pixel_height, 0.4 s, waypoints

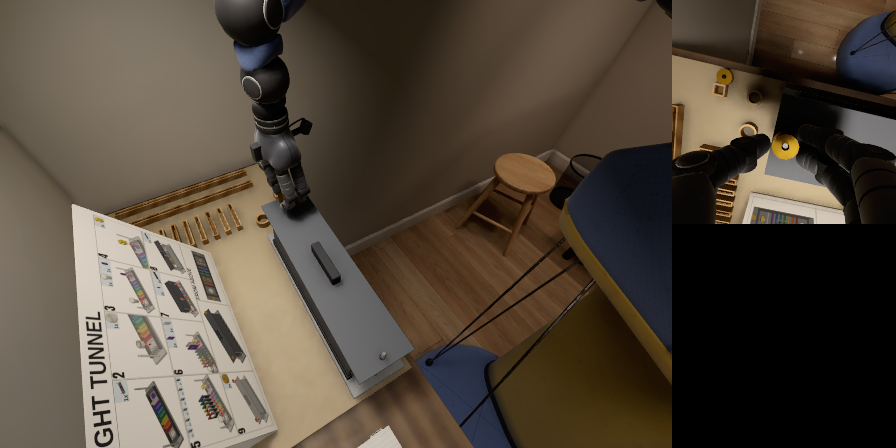R -114 507 491, -1 100 0, 63 1 -78, 29, tips 0 -26 176, 15 25 178, -15 25 178. Base. Camera 663, 1 78 62, 100 -1 0

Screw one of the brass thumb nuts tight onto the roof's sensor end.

R282194155501409500501t500500500i500500500m500500500 B500500500
